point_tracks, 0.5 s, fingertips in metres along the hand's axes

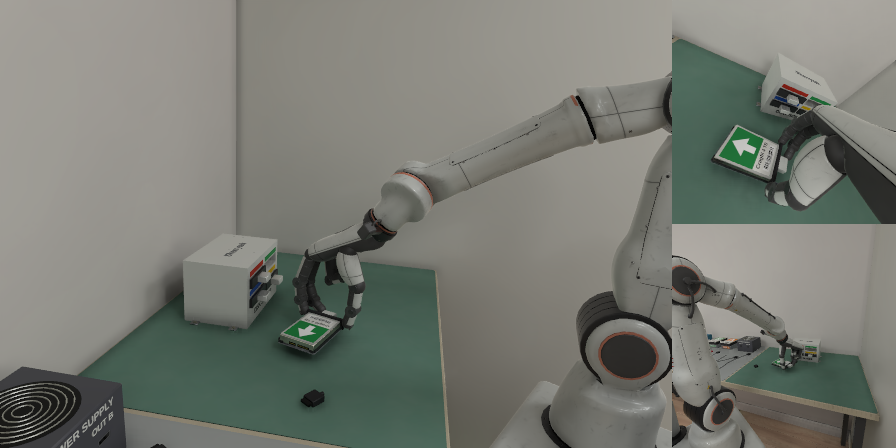R -16 169 913, -9 97 24, -82 -21 54, 62, tips 21 19 177, 33 114 178, 9 91 178, -14 60 80, -31 60 72. Base. Camera 1251, 6 -96 -27
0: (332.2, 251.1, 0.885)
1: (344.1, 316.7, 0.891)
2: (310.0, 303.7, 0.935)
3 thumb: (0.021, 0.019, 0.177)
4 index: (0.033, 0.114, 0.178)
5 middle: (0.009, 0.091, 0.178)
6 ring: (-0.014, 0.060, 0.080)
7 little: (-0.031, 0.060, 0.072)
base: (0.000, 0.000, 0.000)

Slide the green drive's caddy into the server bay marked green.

0: (339.9, 238.8, 0.887)
1: (347.1, 303.8, 0.894)
2: (321.4, 292.4, 0.937)
3 thumb: (0.025, 0.063, 0.167)
4 index: (0.032, 0.092, 0.175)
5 middle: (0.008, 0.071, 0.170)
6 ring: (-0.015, 0.062, 0.079)
